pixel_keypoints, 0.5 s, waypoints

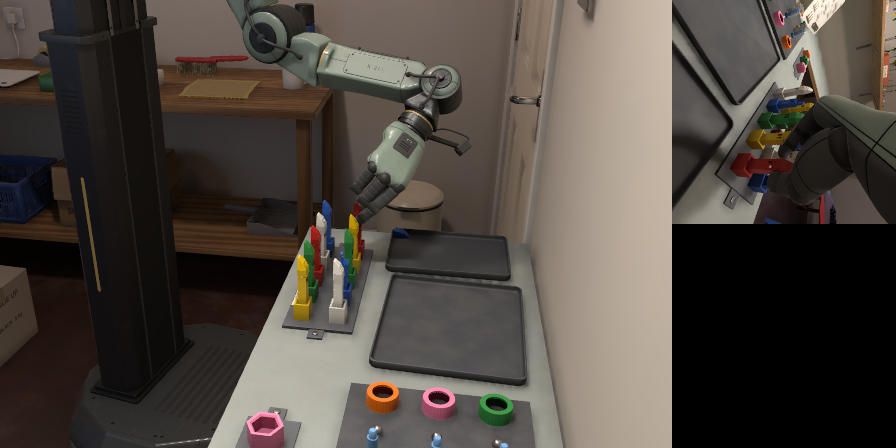R 49 -21 1277, -57 69 44, -21 40 -89, 13, tips 20 33 148, 21 77 150, 9 54 76, -14 52 68. Base. Camera 617, 1 -91 -42

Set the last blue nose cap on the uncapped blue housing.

R565369512529449500530457503t500501500i500502500m499498512r500497511
